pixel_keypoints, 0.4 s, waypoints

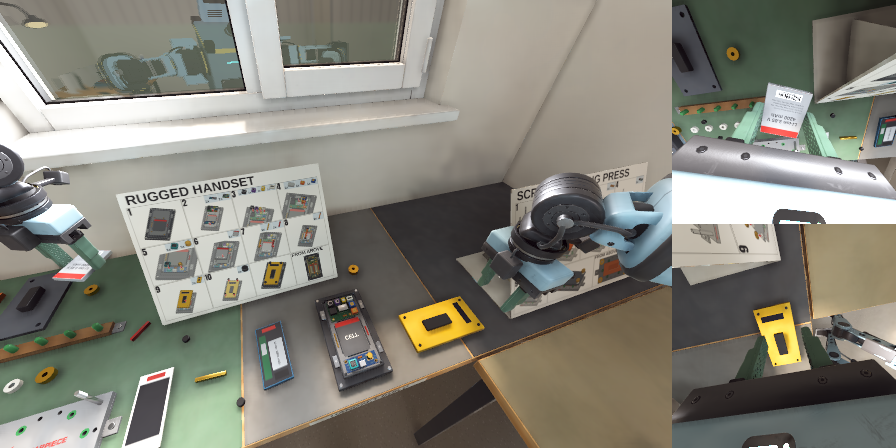R 308 131 459, 0 75 66, 30 63 -72, 48. L -489 71 457, -1 75 66, 100 4 -3, 55. Base. Head -3 41. Camera 536, 0 -75 -66

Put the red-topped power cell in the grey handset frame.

R691537498645579499672623499 L211525337277615335260586398 B500500500
